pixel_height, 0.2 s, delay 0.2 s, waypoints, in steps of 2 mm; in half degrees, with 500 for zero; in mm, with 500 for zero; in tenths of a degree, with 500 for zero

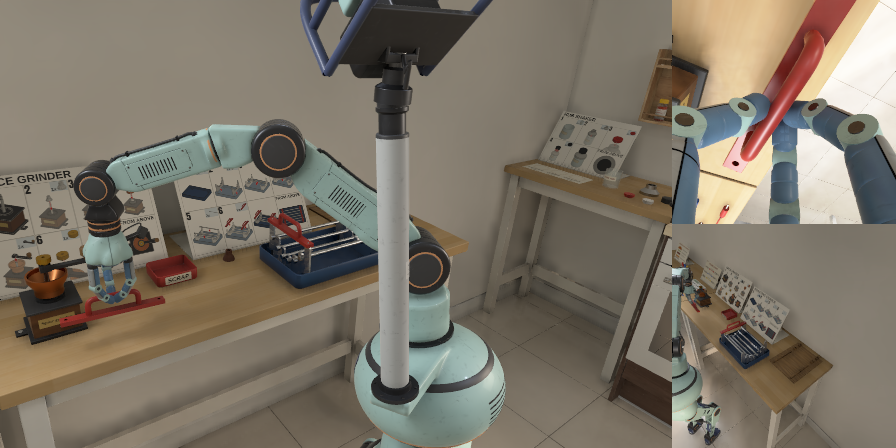R -433 579 904, -1 100 0, 54 0 -84, 6, tips 0 -19 147, 6 4 146, -5 3 147. Base. Camera 1604, 3 39 92, 100 -6 0

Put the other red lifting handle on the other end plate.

R152262537500521499494t500512494i487493491m514492490 B499500500
